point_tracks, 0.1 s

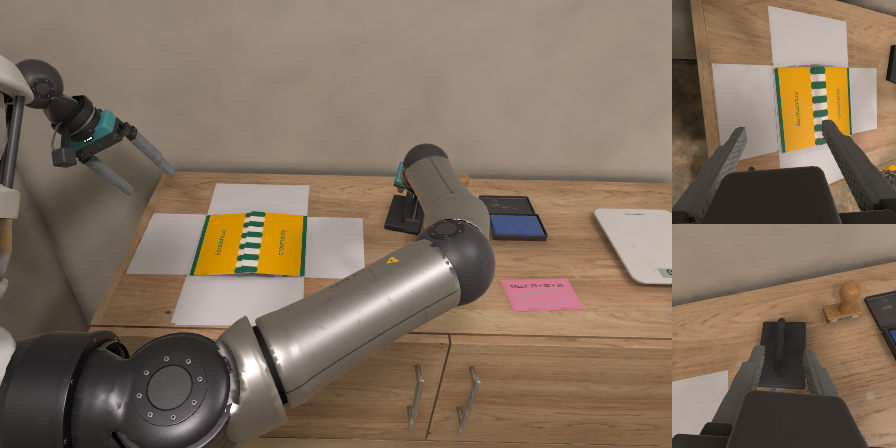R 152 -64 1006, 7 10 99, 95 29 -10, 40. L -333 -80 909, 43 53 73, 90 -35 -27, 80. Camera 1484, 2 -77 -64
0: (418.5, 178.8, 0.887)
1: (398.3, 185.9, 1.009)
2: (428.1, 194.6, 1.003)
10: (93.0, 132.8, 0.821)
11: (168.5, 166.8, 0.895)
12: (123.5, 188.0, 0.922)

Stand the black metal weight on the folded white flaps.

0: (417.2, 179.9, 0.896)
1: (397.4, 186.8, 1.019)
2: (426.9, 195.4, 1.012)
10: (93.2, 132.7, 0.821)
11: (168.7, 166.8, 0.895)
12: (123.7, 188.0, 0.923)
